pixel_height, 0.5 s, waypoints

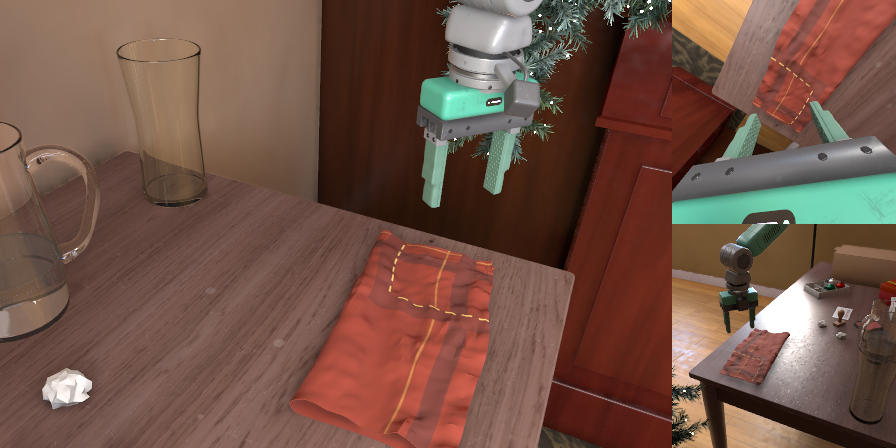R 151 312 575, 0 100 0, -91 0 -42, 70. Base. Camera 463, 2 54 84, 100 -4 0

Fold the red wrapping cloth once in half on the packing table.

R460186153500500501500 B500500500
